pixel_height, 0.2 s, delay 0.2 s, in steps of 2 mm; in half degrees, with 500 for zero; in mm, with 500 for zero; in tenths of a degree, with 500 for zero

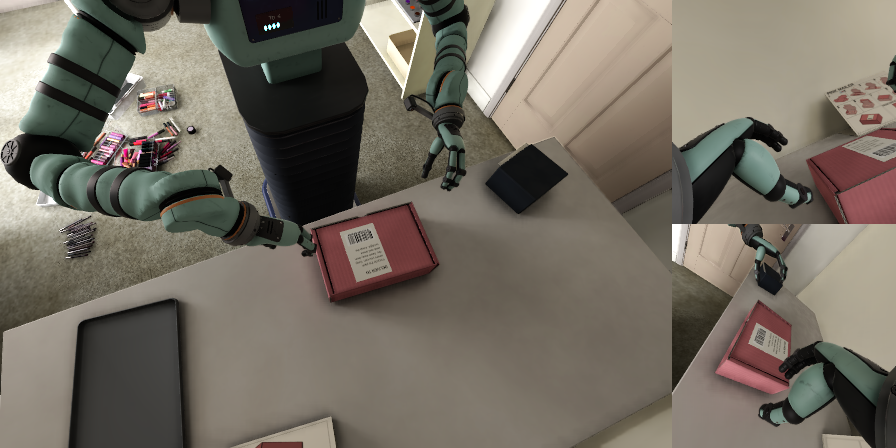R -84 519 185, 0 100 0, 100 0 -9, 47, tips 13 10 104, 18 69 105, 4 69 106. L 207 538 341, -30 66 -69, -32 61 73, 61, tips 12 -2 105, 18 -76 105, 3 -76 106. Base. Camera 1473, 0 91 40, 100 0 0

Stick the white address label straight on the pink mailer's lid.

done
